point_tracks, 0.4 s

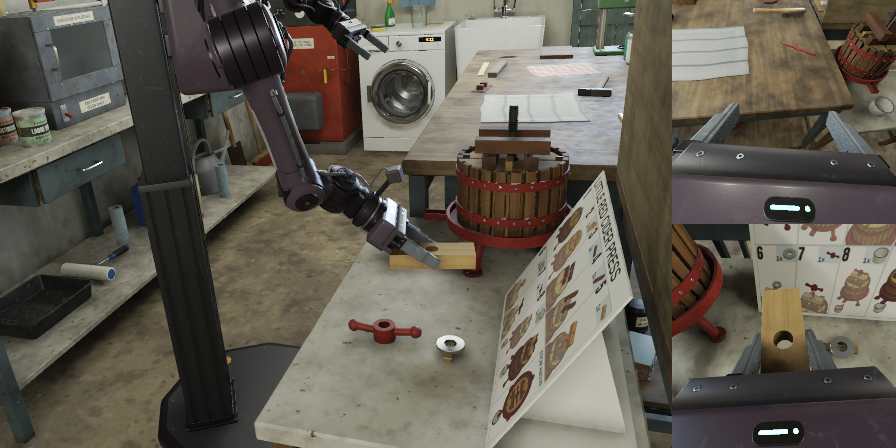R 172 54 1083, 83 55 13, -13 40 -91, 50. L 112 -492 1717, 76 63 -15, -47 39 -79, 110. Base. Camera 624, -7 -91 -40
0: (376.3, 216.0, 1.067)
1: (430.6, 244.3, 1.114)
2: (431.2, 261.7, 1.051)
10: (342.2, 25.8, 1.734)
11: (364.5, 54.1, 1.665)
12: (383.6, 46.8, 1.769)
base: (0.000, 0.000, 0.000)

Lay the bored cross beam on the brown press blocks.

0: (389.3, 168.4, 1.012)
1: (435.1, 194.2, 1.087)
2: (448.9, 205.0, 1.036)
10: (342.2, 25.8, 1.734)
11: (364.5, 54.1, 1.665)
12: (383.6, 46.8, 1.768)
